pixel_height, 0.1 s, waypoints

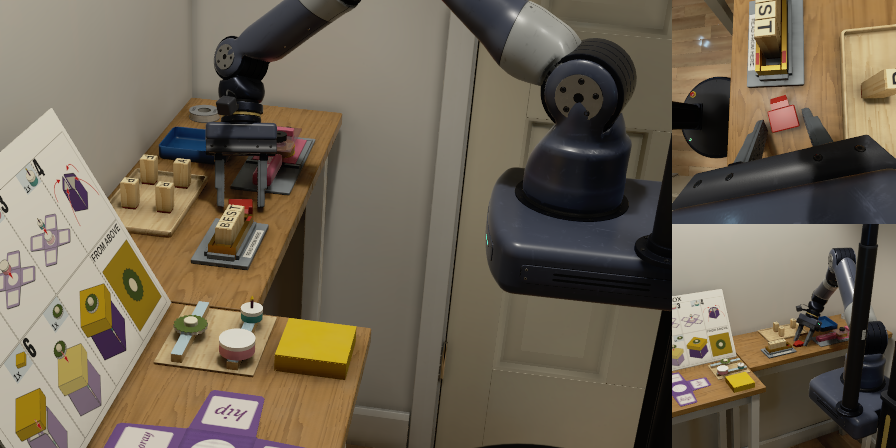R -113 746 1590, 4 86 -50, -100 -1 -10, 52. Base. Camera 763, 2 44 90, 100 -5 0

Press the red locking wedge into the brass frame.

R240199017 B500500501
